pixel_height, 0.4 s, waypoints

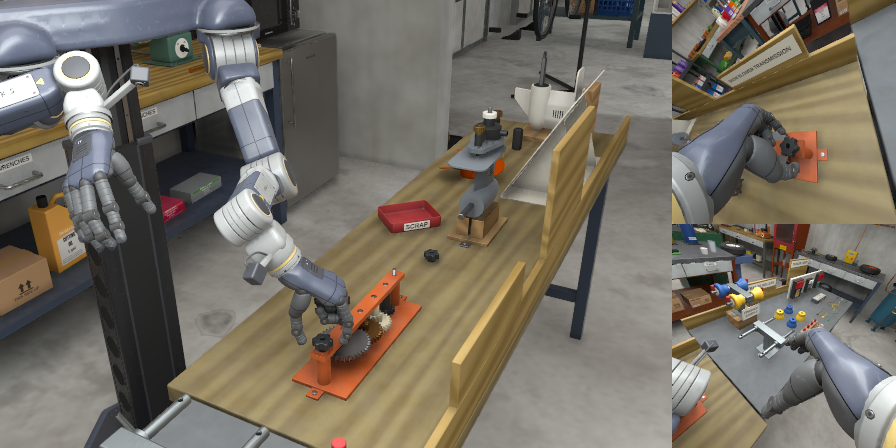R -296 410 854, 45 88 -13, -13 -8 -99, 96, tips 15 -12 123, 21 106 124, 4 106 125, -13 107 122, -28 104 102. L -35 640 886, 0 100 0, -100 0 3, 33, tips 15 -13 125, 15 -79 126, 6 -43 74, -10 -41 66, -21 -39 59. Base. Camera 735, -1 44 90, 100 2 0

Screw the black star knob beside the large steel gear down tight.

R132220324500500500500t500500500i500500500r500500500 L321337095501491500493t500495500i500505500m500500500r500500500l500500500 B500500500
